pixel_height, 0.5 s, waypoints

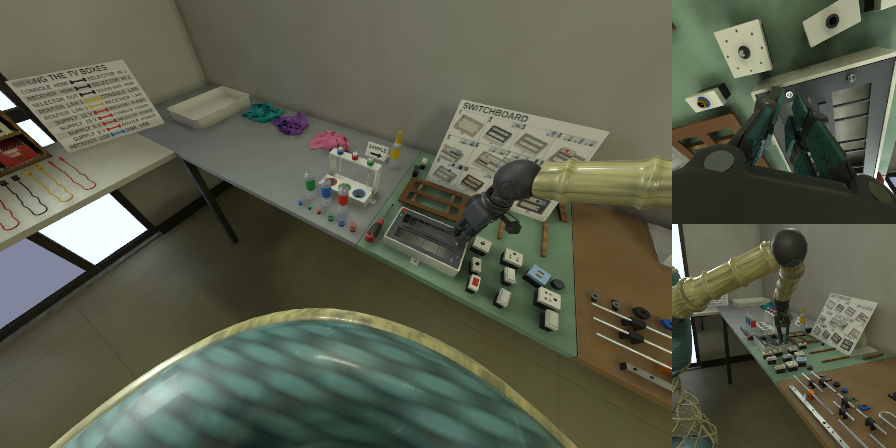R 381 543 407, -5 99 12, -91 1 -40, 15. Base. Camera 602, 0 77 63, 100 0 0

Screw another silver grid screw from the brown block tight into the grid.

R459234059500446500500 B500500500
